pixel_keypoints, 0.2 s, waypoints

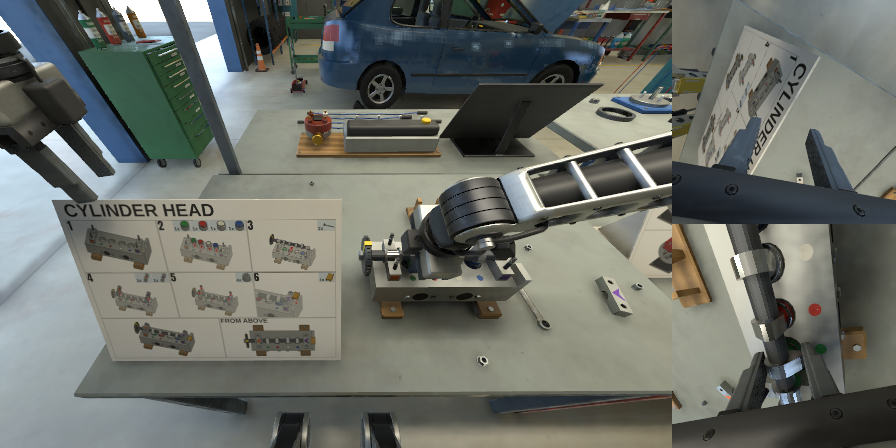R 152 65 442, -1 38 92, 0 92 -38, 37. L -330 -60 303, 0 68 73, -26 -71 66, 50. Base. Head 0 47. Camera 479, 0 -68 -73

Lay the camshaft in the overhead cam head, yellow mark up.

R603516486575529486578565495 L156279497267412498243457498 B500500500
